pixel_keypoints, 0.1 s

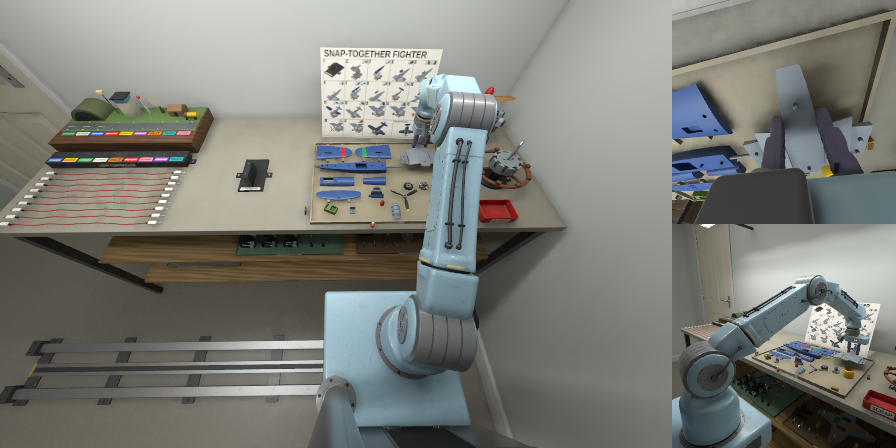R 304 -305 856, 0 53 85, 100 -1 0, 31. Base. Camera 620, 0 -53 -85

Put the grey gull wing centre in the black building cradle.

R591329481576375483582375483
